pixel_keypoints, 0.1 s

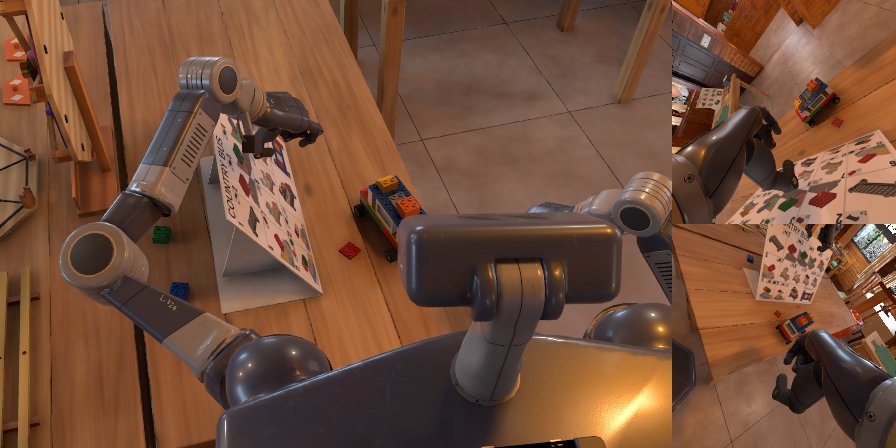R 315 64 1151, 0 64 77, -81 -45 38, 7, tips 18 31 107, 18 63 107, 7 43 74, -10 40 66, -21 39 60. L -85 -125 1221, -7 49 87, -92 29 -24, 28, tips 16 -17 107, 16 -76 108, 6 -44 74, -10 -40 66, -21 -39 59. Base. Camera 1129, 0 -64 -77

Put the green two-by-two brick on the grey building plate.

R709485500700563500685551500t500500500i500500500m500501501r500500500l500500500 L428311486414385487443372489t500500500i500500500m500500499r500500500l500500500 B500500500
